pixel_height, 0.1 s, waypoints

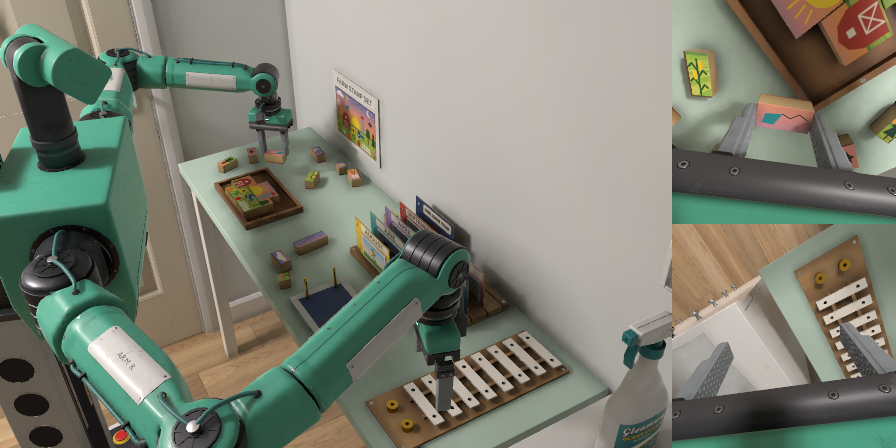R 97 784 737, 0 100 0, -15 0 99, 110. L -225 915 1705, 1 100 1, -94 1 33, 54. Base. Camera 1004, -3 57 82, 100 6 0

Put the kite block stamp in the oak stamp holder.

R431371221500500500500 L263155089500550501490 B500500500
